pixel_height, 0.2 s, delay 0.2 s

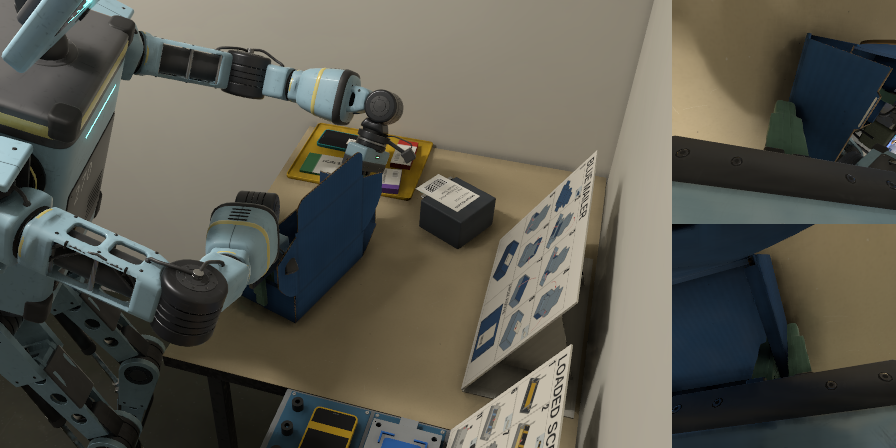R -141 1101 1121, 1 100 0, -57 1 -82, 9. L 27 1060 1363, -33 82 -47, -47 -57 -67, 0. Base. Camera 1131, 0 64 77, 100 0 0

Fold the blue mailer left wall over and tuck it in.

R264299019500500501497 L346201078494500505500 B500500500
